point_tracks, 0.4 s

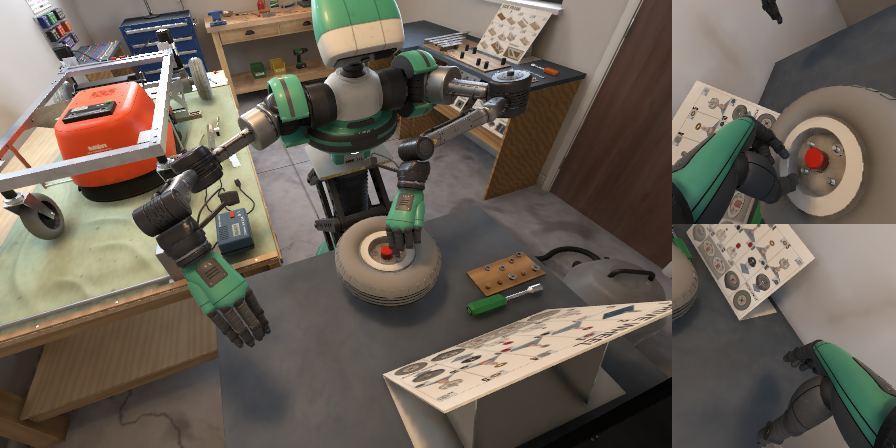R -166 160 571, 7 72 69, 73 43 -53, 95, tips 15 -8 124, 21 102 126, 4 102 125, -12 103 122, -27 100 104. L 149 53 733, 18 78 60, 42 -61 67, 11, tips 15 -28 125, 16 -65 126, 6 -43 74, -10 -40 66, -21 -39 59. Base. Camera 690, -7 -72 -69
0: (222.6, 269.9, 0.489)
1: (226.2, 293.7, 0.602)
2: (262.9, 330.2, 0.541)
3: (0.015, -0.008, 0.124)
4: (0.021, 0.102, 0.126)
5: (0.004, 0.102, 0.125)
6: (-0.012, 0.103, 0.122)
7: (-0.027, 0.100, 0.104)
10: (395.8, 203.7, 0.661)
11: (400.8, 241.4, 0.743)
12: (396.9, 250.2, 0.722)
13: (0.015, -0.028, 0.125)
14: (0.016, -0.065, 0.126)
15: (0.006, -0.043, 0.074)
16: (-0.010, -0.040, 0.066)
17: (-0.021, -0.039, 0.059)
base: (0.000, 0.000, 0.000)

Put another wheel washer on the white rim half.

0: (222.6, 269.8, 0.489)
1: (226.2, 293.6, 0.602)
2: (263.0, 330.1, 0.541)
3: (0.015, -0.009, 0.124)
4: (0.021, 0.102, 0.125)
7: (-0.028, 0.102, 0.104)
10: (397.4, 199.0, 0.653)
11: (402.3, 237.6, 0.735)
12: (398.4, 246.5, 0.714)
13: (0.014, -0.028, 0.125)
14: (0.015, -0.066, 0.125)
16: (-0.010, -0.040, 0.065)
17: (-0.022, -0.039, 0.059)
